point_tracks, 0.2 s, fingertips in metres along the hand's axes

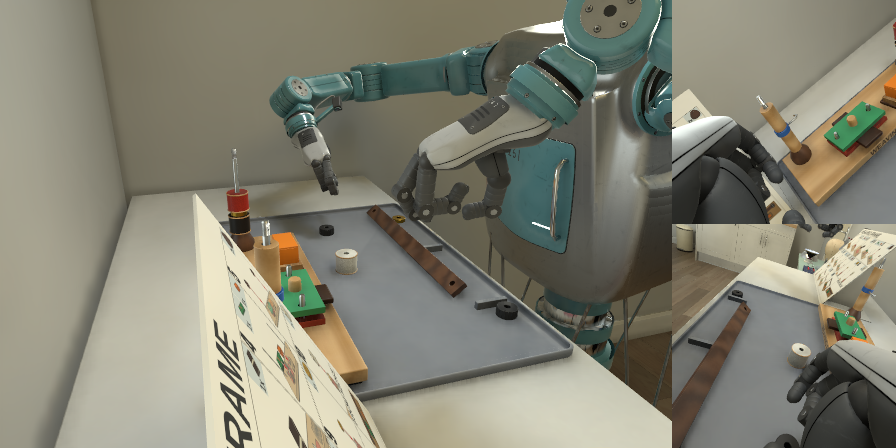R 1 -64 974, 41 85 34, 2 36 -93, 26, tips 16 19 107, 16 75 108, 6 43 74. L 115 0 503, -2 84 54, 99 -6 12, 17, tips 17 -24 106, 17 -70 107, 6 -44 74. Base. Camera 384, -1 -93 -37
0: (310.3, 136.5, 0.933)
1: (335.5, 187.7, 0.995)
2: (336.0, 194.6, 0.953)
3 thumb: (0.016, 0.019, 0.107)
4 index: (0.016, 0.075, 0.108)
5 middle: (0.006, 0.043, 0.074)
10: (464.6, 110.3, 0.439)
11: (463.4, 221.6, 0.506)
12: (428.4, 223.7, 0.501)
13 thumb: (0.017, -0.024, 0.106)
14 index: (0.017, -0.070, 0.107)
15 middle: (0.006, -0.044, 0.074)
base: (0.000, 0.000, 0.000)

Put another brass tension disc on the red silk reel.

0: (332.6, 141.6, 0.941)
1: (354.3, 190.7, 1.010)
2: (359.3, 197.6, 0.968)
4 index: (0.016, 0.076, 0.108)
10: (464.5, 110.4, 0.439)
11: (463.6, 221.7, 0.506)
12: (428.1, 223.8, 0.501)
14 index: (0.017, -0.070, 0.108)
